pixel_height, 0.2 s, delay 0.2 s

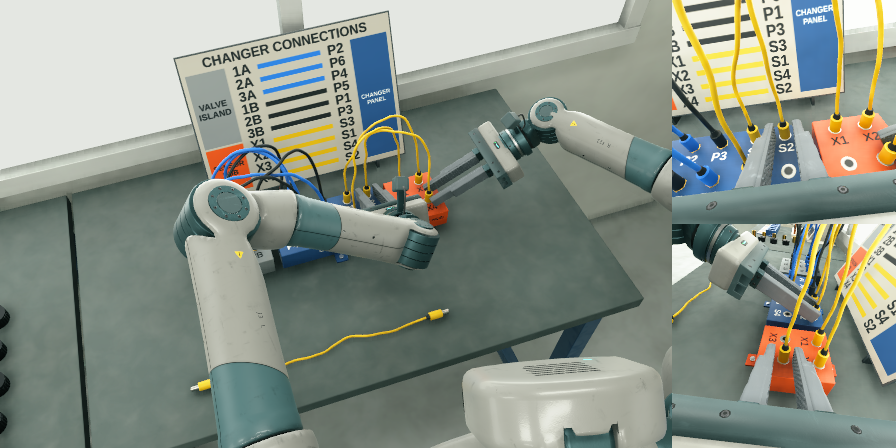R 159 993 826, -84 48 -27, -30 1 95, 24. L 29 993 830, -26 48 84, 95 0 30, 24. Base. Camera 1053, -3 80 60, 100 4 0

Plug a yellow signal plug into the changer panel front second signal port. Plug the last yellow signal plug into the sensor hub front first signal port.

R434191063500500500500 L369194066500500500500 B500500500
